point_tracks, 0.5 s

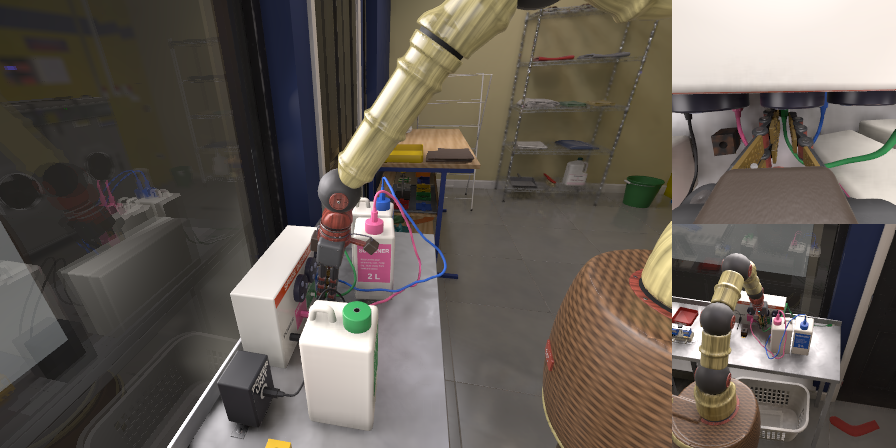R -20 160 753, -10 80 59, 20 -56 80, 14. Camera 539, -5 -90 -44
0: (331.2, 252.3, 0.683)
1: (325.0, 295.1, 0.739)
2: (328.2, 284.7, 0.767)

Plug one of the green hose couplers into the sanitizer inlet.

0: (329.3, 251.3, 0.682)
1: (323.5, 291.8, 0.745)
2: (325.5, 285.8, 0.761)
